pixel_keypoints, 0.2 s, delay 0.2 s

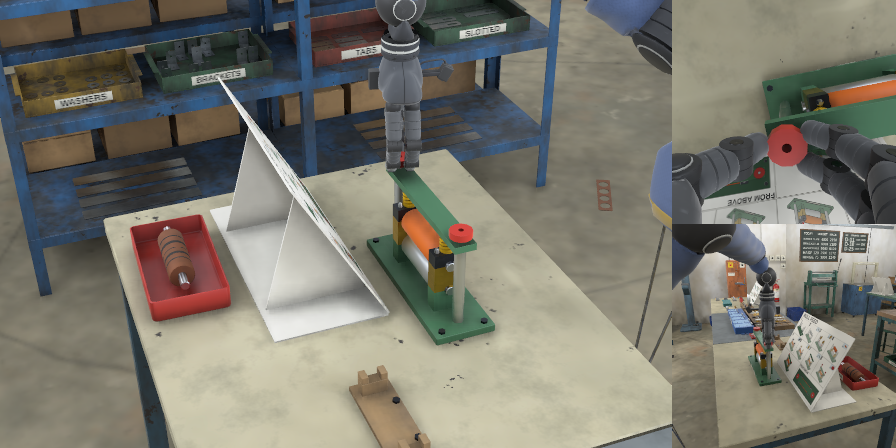R 104 -116 1750, 2 85 53, 8 53 -84, 24, tips 0 -24 176, 15 23 177, -15 23 177. Base. Camera 1034, -3 -84 -54

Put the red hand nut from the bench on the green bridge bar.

R564296500569390495558400506t500515494i500486495m500489497 B500500500
